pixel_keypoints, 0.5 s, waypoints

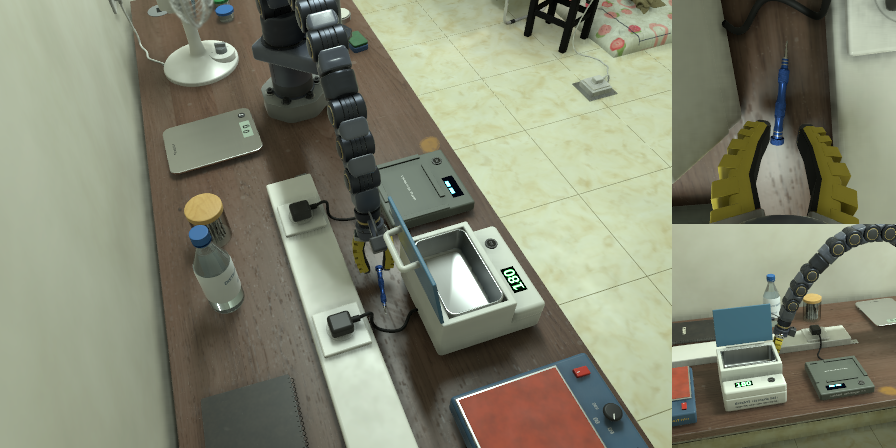R 72 69 986, 17 84 52, -99 15 7, 24. Camera 854, -8 -64 -76

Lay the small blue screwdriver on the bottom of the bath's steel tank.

R533499520552577519531582518
